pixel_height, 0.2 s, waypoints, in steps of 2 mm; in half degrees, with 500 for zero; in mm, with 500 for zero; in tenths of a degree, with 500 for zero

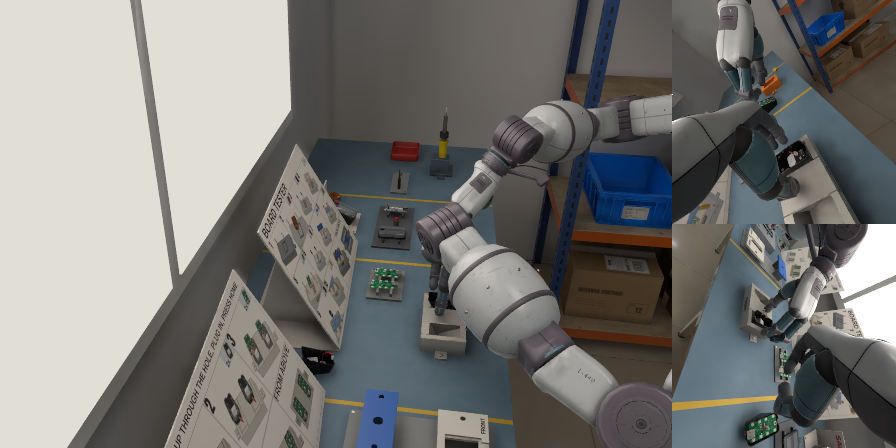R 263 746 1287, -33 90 27, -64 0 -77, 6, tips 24 39 133, 27 78 135, 9 54 93. L 220 803 1125, -6 100 3, -16 2 -99, 63, tips 21 -14 153, 30 -98 155, 6 -98 155. Base. Camera 1660, 0 49 87, 100 0 0

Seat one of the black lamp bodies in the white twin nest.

R450231457500500500499t500500500i500500500m500500499 L440285439501498501514t501507500i500491500m500492500 B500500500
